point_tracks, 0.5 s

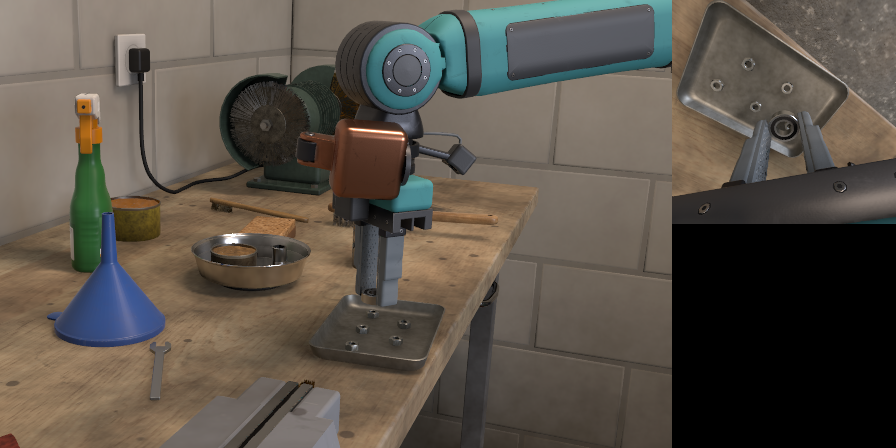R 41 65 879, -4 97 25, 51 23 -83, 28. Camera 345, 4 -97 -25
0: (381.3, 171.4, 0.850)
1: (362.5, 280.2, 0.899)
2: (388.6, 293.9, 0.859)

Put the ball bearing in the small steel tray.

0: (387.3, 220.4, 0.842)
1: (375.5, 331.8, 0.880)
2: (386.6, 338.5, 0.864)
